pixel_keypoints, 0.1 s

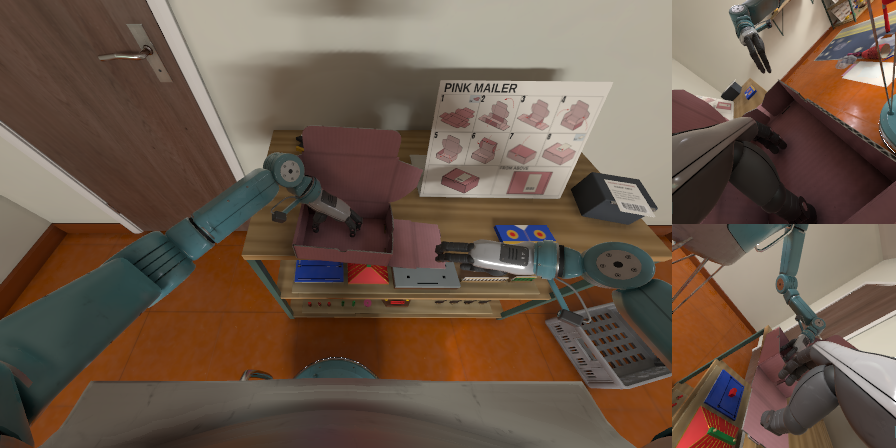R 256 82 503, -28 22 93, -91 -36 -19, 50, tips 15 15 124, 21 80 126, 4 79 125. L -2 17 620, 1 55 83, -100 -7 7, 85, tips 16 4 124, 21 -93 126, 4 -97 124. Base. Head 0 56. Camera 1300, 0 -56 -83

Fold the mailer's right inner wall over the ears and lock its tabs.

R668583518626578520604562517t500500500i500499500m499500500 L496471518480510513515514516t499497500i500498500m500501500 B500500500 E500500
